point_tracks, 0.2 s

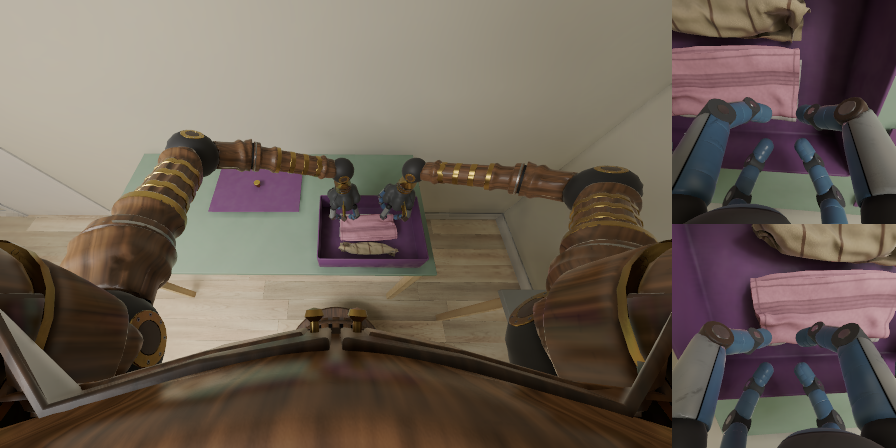R 241 -57 996, -7 43 90, -70 -66 26, 48, tips 0 -34 179, 34 0 179, 0 34 179, -34 0 179. L 39 -57 996, 7 43 90, -70 66 -26, 49, tips 0 34 179, 34 0 179, 0 -34 179, -34 0 179. Base. Head 0 62. Camera 1785, 0 -46 -89
0: (397.8, 195.7, 0.888)
1: (395.1, 215.2, 0.987)
2: (383.3, 205.3, 1.005)
3: (0.000, -0.034, 0.179)
4: (0.034, 0.000, 0.179)
5: (0.000, 0.034, 0.179)
6: (-0.034, 0.000, 0.179)
10: (342.8, 195.7, 0.888)
11: (338.5, 215.2, 0.987)
12: (349.2, 205.2, 1.005)
13: (0.000, 0.034, 0.179)
14: (0.034, 0.000, 0.179)
15: (0.000, -0.034, 0.179)
16: (-0.034, 0.000, 0.179)
base: (0.000, 0.000, 0.000)
head: (0.000, 1.083)

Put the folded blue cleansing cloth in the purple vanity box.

0: (396.7, 192.2, 0.860)
1: (394.3, 213.3, 0.958)
2: (381.6, 202.8, 0.977)
3: (0.000, -0.035, 0.179)
4: (0.035, 0.000, 0.179)
5: (0.000, 0.036, 0.179)
6: (-0.035, 0.000, 0.179)
10: (339.4, 192.4, 0.861)
11: (335.1, 213.3, 0.959)
12: (346.5, 202.9, 0.978)
13: (0.000, 0.035, 0.179)
14: (0.036, 0.000, 0.179)
15: (0.000, -0.036, 0.179)
head: (0.002, 1.083)
